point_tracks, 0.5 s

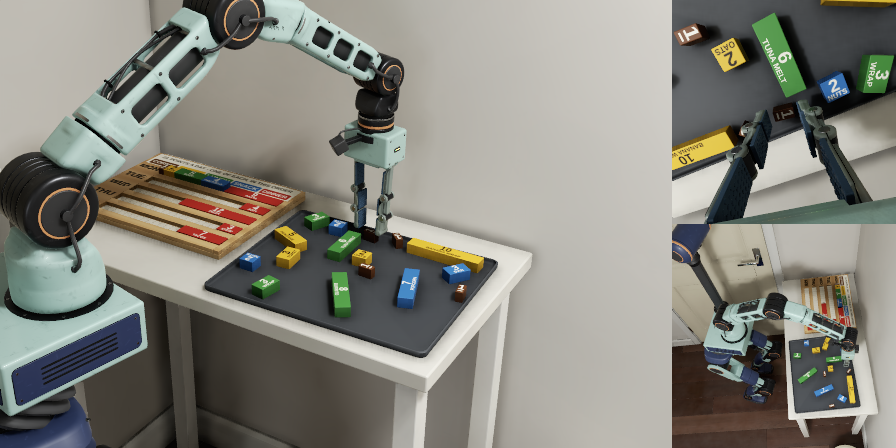R 64 -9 1749, -3 89 46, -79 -30 53, 35. Base. Camera 845, 1 -89 -46
0: (373.0, 158.1, 1.693)
1: (382.3, 222.7, 1.735)
2: (357.9, 213.6, 1.764)
base: (0.000, 0.000, 0.000)

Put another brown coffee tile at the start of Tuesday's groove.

0: (372.6, 163.5, 1.698)
1: (382.1, 227.8, 1.739)
2: (357.8, 218.8, 1.769)
